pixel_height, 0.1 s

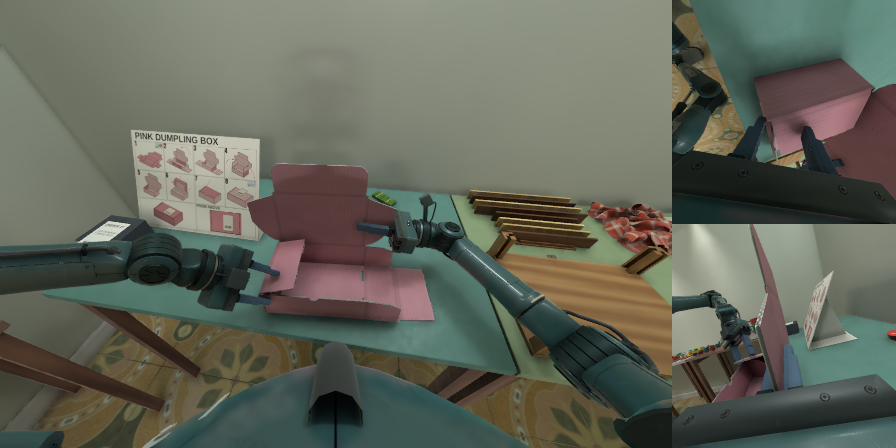R 64 366 402, -99 -11 9, 8 8 99, 2. L -144 422 268, 59 76 26, 23 -47 85, 50. Base. Head 0 42. Camera 510, 0 67 74, 100 0 0

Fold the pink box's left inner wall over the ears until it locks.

R360225140499500500498 L276287074497499516499 B500500500 E499500
